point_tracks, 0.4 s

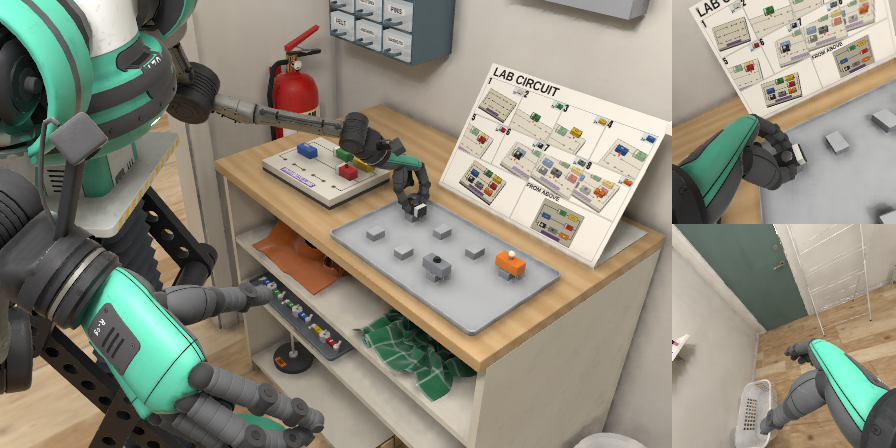R -42 98 471, 77 18 61, 34 69 -64, 96, tips 15 -12 123, 21 106 124, 4 106 125, -13 107 122, -28 104 102. L 168 -46 1363, 22 89 39, -77 41 -49, 22, tips 15 -28 125, 24 -65 126, 6 -65 126, -10 -40 66, -21 -39 59. Base. Camera 766, -2 -83 -56
0: (121.0, 343.5, 0.397)
1: (257.8, 294.9, 0.508)
2: (302.4, 423.8, 0.434)
3: (0.015, -0.012, 0.123)
4: (0.021, 0.106, 0.124)
5: (0.004, 0.106, 0.125)
6: (-0.013, 0.107, 0.122)
7: (-0.028, 0.104, 0.102)
10: (402.9, 149.5, 1.316)
11: (405.8, 205.5, 1.353)
12: (419.7, 197.9, 1.374)
13: (0.015, -0.028, 0.125)
14: (0.024, -0.065, 0.126)
15: (0.006, -0.065, 0.126)
16: (-0.010, -0.040, 0.066)
17: (-0.021, -0.039, 0.059)
base: (0.000, 0.000, 0.000)

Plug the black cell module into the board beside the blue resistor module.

0: (121.2, 343.5, 0.397)
1: (257.8, 294.9, 0.508)
2: (302.5, 423.9, 0.434)
10: (403.3, 137.6, 1.302)
11: (408.7, 193.2, 1.342)
12: (417.4, 188.6, 1.355)
13: (0.016, -0.049, 0.118)
14: (0.023, -0.054, 0.122)
15: (0.005, -0.055, 0.121)
16: (-0.010, -0.040, 0.061)
17: (-0.020, -0.039, 0.055)
